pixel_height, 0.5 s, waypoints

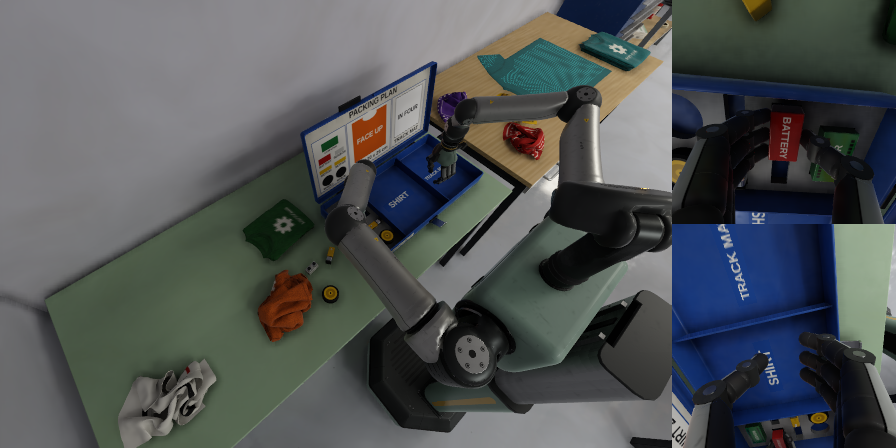R 419 903 791, 1 100 -1, 53 -1 -85, 34, tips 0 -27 145, 23 25 147, 0 25 147, -23 25 147. L 84 1009 628, 0 100 0, -66 0 75, 30, tips 0 25 145, 23 -22 147, 0 -22 147, -23 -22 146. Base. Camera 1053, 2 85 52, 100 -3 0

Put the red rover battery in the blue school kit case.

R435173150500500500499t500500500i500500500m500499500r500499500 L349222034500500500485t500490497i500506498m500506499r500506498 B500500500
